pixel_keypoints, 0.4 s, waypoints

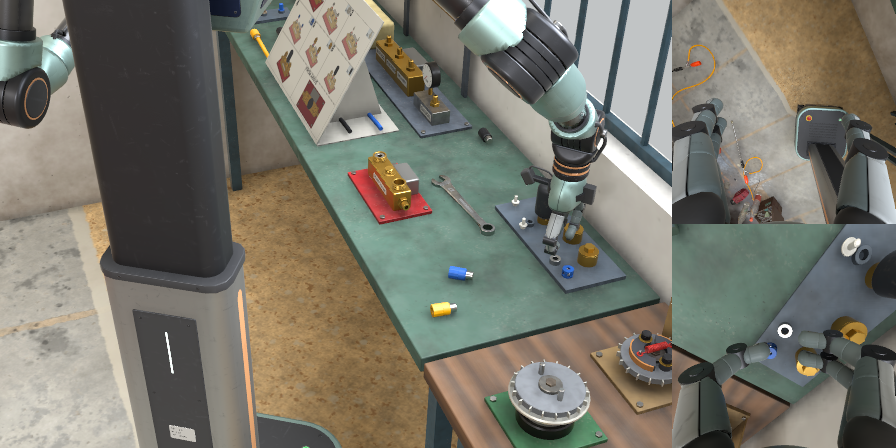R 390 34 1623, 1 81 59, 51 -51 69, 28, tips 0 -23 129, 12 22 130, -12 22 131. L -407 -265 1808, 0 63 78, 97 20 -16, 126, tips 0 75 145, 12 -74 147, -12 -74 147. Base. Camera 1043, -1 -81 -59

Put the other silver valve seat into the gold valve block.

R724474517710567515720544517t500500500i500499500m500500500 L281225500327307500258287500 B500500500
